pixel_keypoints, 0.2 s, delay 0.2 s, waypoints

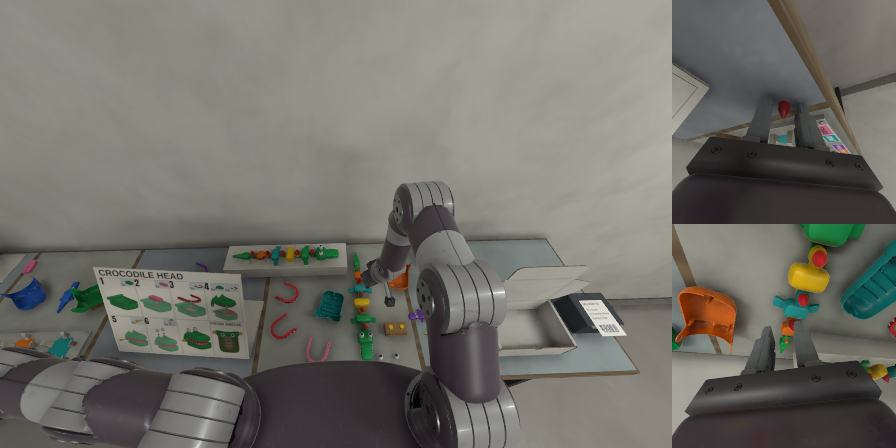R 119 195 904, -13 39 91, -91 33 -26, 29. L -759 442 784, -35 34 87, -67 56 -49, 33. Base. Head -2 49. Camera 900, 0 -65 -76

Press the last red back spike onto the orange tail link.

R554573474545581476535595466 L226729503240727506257709500 B500500500 E498500
